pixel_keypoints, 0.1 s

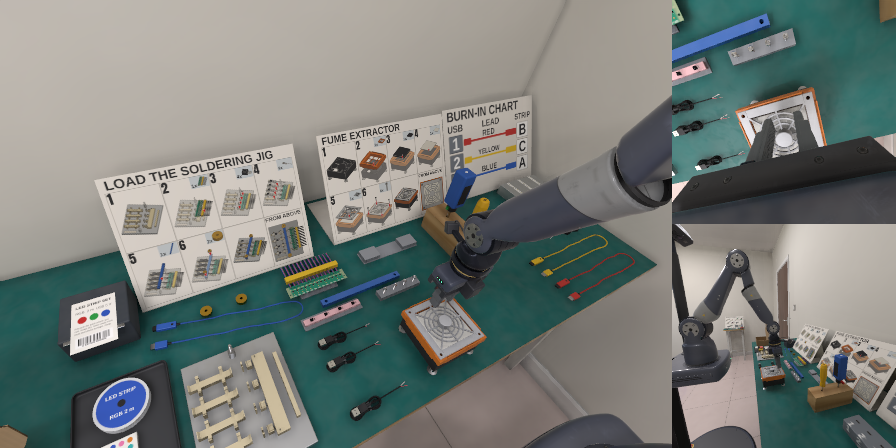R 228 158 724, -13 65 75, 88 -27 38, 28. Base. Camera 701, 8 -72 -69

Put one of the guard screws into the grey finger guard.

R611527576585581566599573561 B500500500
